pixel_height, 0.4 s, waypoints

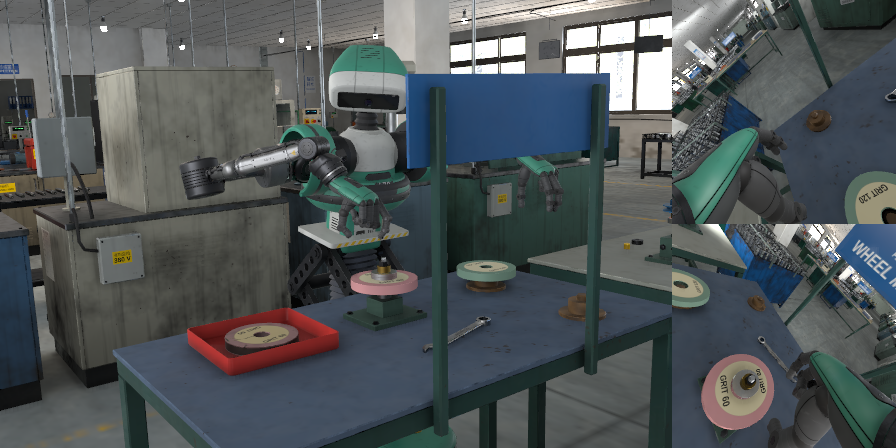R 52 279 1442, 1 100 0, 91 -1 -42, 39, tips 15 10 116, 15 85 116, 7 43 75, -10 40 66, -22 39 59. L 494 258 1673, 0 100 -1, -57 1 82, 78, tips 15 0 124, 24 -93 126, 6 -94 126, -10 -40 66, -21 -39 59. Base. Camera 475, -1 17 99, 100 4 0

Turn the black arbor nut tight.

R347223229501500500499t500500500m500500499r500500500l500500500 L536204217500500500499t500500500i500500500m500500500r500500500l500500500 B500500500
